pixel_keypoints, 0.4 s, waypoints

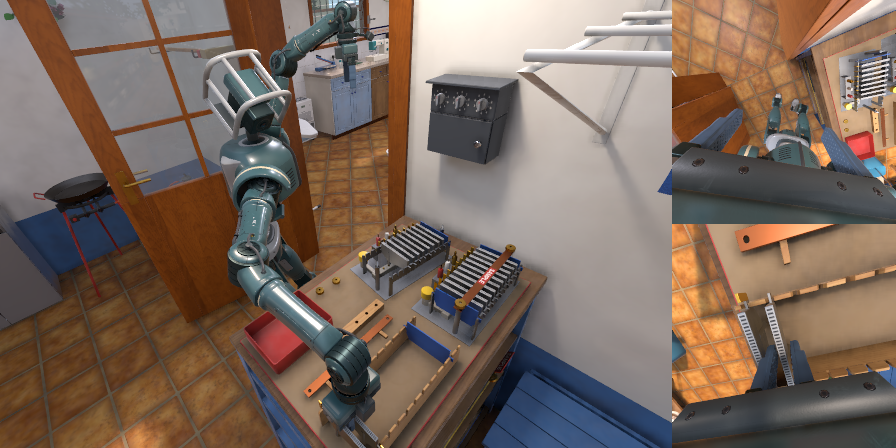R 39 399 651, 9 82 57, 73 -44 52, 19. L 50 -515 1144, 9 82 57, 14 55 -82, 110. Base. Camera 1683, -9 -82 -57

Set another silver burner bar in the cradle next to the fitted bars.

R514742500514794508521782492 L511230500 B500500500
